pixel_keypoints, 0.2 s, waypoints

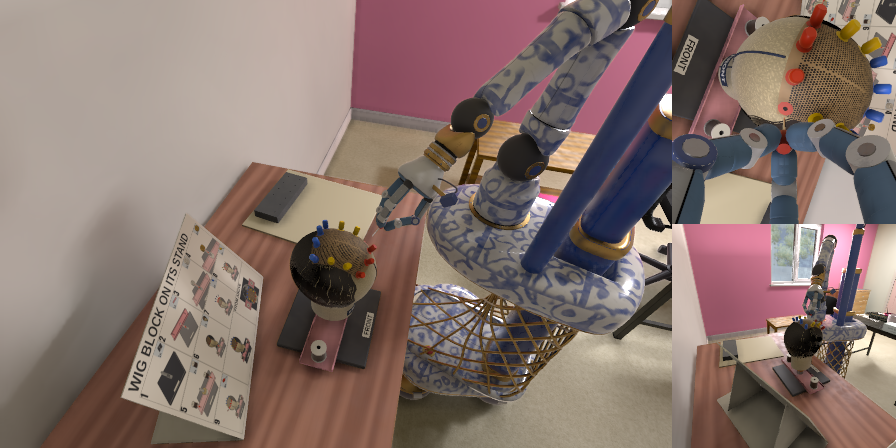R 98 -5 741, -61 75 27, -79 -59 -14, 5, tips 0 -11 145, 10 5 145, -8 5 145. Base. Camera 823, 2 -70 -71

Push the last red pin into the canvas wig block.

R582431507549507504537494503t500518489i475489483m520485484 B500500499
